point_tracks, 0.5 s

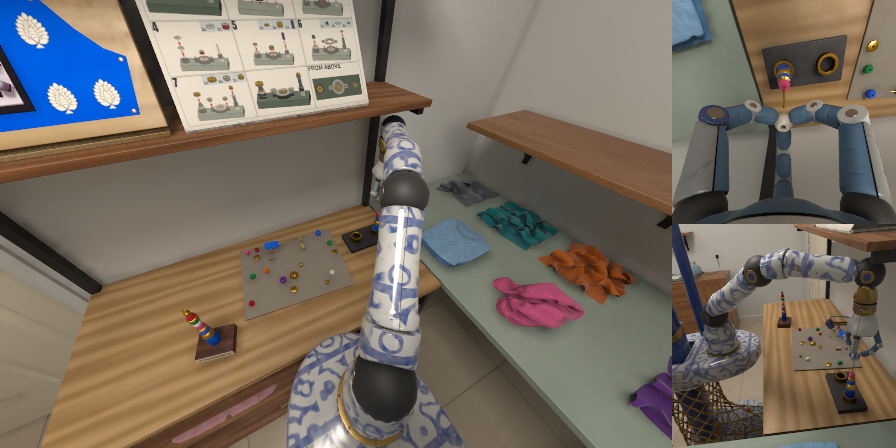R 172 -107 849, 0 72 69, -97 -16 17, 15, tips 0 -16 132, 14 7 131, -14 8 132. Base. Camera 1500, 0 -72 -69
0: (385.2, 166.6, 0.766)
1: (385.1, 195.5, 0.846)
2: (375.7, 194.2, 0.852)
3: (0.000, -0.016, 0.132)
4: (0.014, 0.007, 0.131)
5: (-0.014, 0.008, 0.132)
base: (0.000, 0.000, 0.000)

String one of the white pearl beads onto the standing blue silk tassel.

0: (385.9, 168.6, 0.762)
1: (383.7, 197.2, 0.844)
2: (378.2, 196.4, 0.847)
3: (0.000, -0.014, 0.131)
4: (0.010, 0.005, 0.130)
5: (-0.011, 0.006, 0.130)
